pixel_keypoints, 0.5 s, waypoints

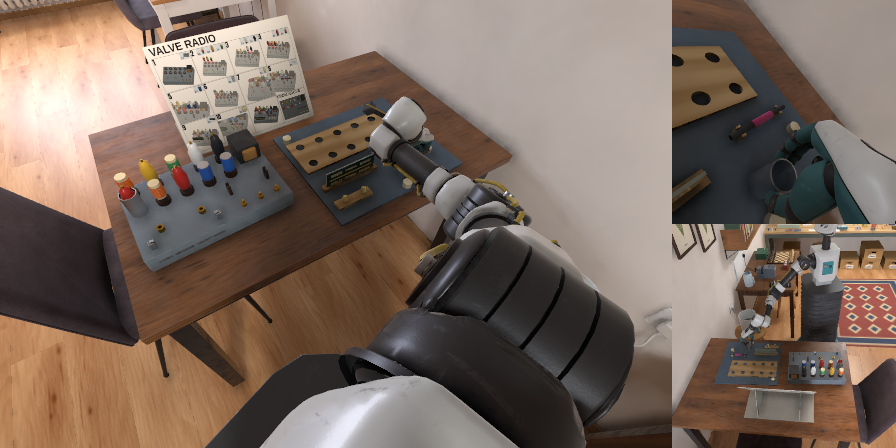R 194 -187 921, -2 59 81, 58 -65 49, 34, tips 15 21 124, 24 70 125, 6 70 125, -10 40 65, -21 39 59. Base. Head -49 53. Camera 698, 2 -59 -81

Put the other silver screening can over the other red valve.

R571326456559390465565378458t501514498i499494499m500492498r500500494l501501496 B500500500 E500500
